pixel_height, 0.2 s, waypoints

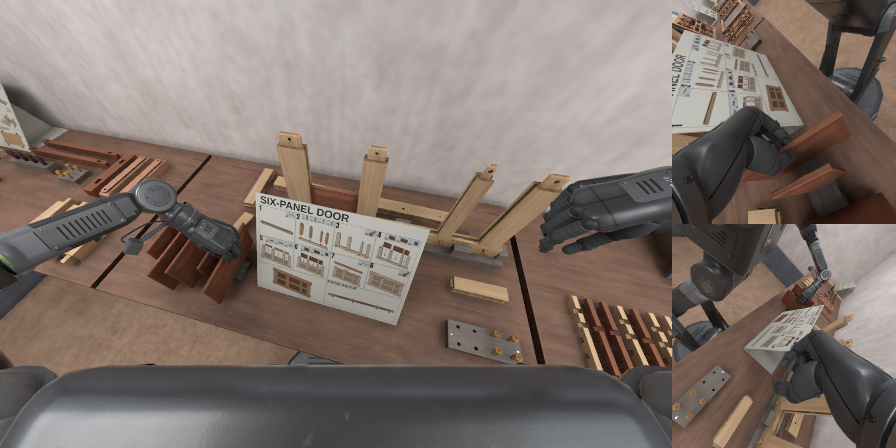R 348 306 171, 0 100 0, -100 0 7, 11, tips 15 29 124, 15 65 125, 6 44 74, -10 40 66, -21 39 59. L -301 551 276, -11 99 3, -96 -11 25, 4, tips 15 -35 124, 21 -55 125, 4 -55 124, -13 -54 123, -27 -53 109. Base. Head 0 55. Camera 674, 0 82 57, 100 0 0

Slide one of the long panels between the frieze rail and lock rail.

R559246368t500500500i500500500m500500500r500500500l500500500 L222253138500500500496t502481493i499510496m500502499r501505498l500500500 B500500500
